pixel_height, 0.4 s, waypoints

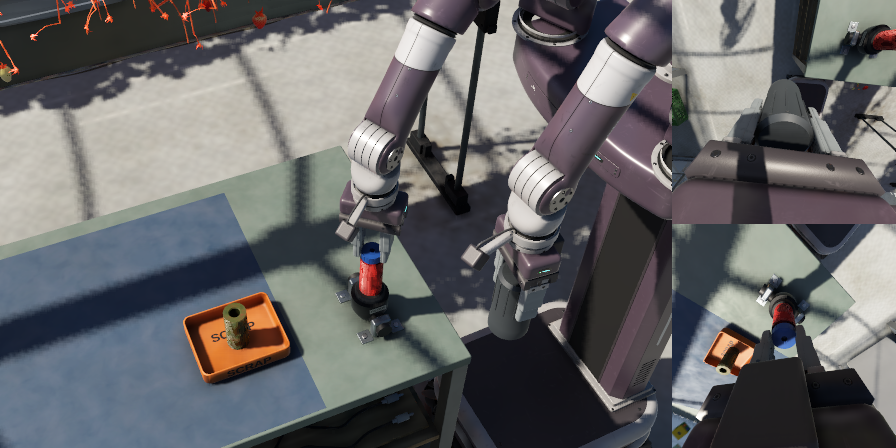R 61 1108 919, 1 100 0, 95 -1 -30, 33. L 252 1013 762, 0 100 0, -32 0 95, 59. Base. Camera 1278, 0 75 66, 100 0 0

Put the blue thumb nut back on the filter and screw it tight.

R371248168501485500511 L514292265500500500486 B500500500
